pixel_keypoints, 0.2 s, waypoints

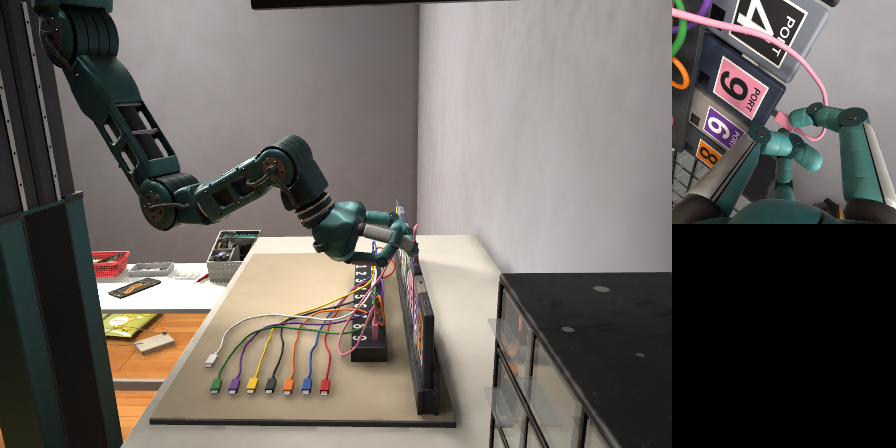R 120 47 803, 94 33 6, 33 -90 -28, 24, tips 0 30 106, 13 8 139, -14 8 139. Base. Camera 436, -3 -96 -27

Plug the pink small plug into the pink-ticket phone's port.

R504508500574559497580534503t500500500i493496496m507496495 B500500500
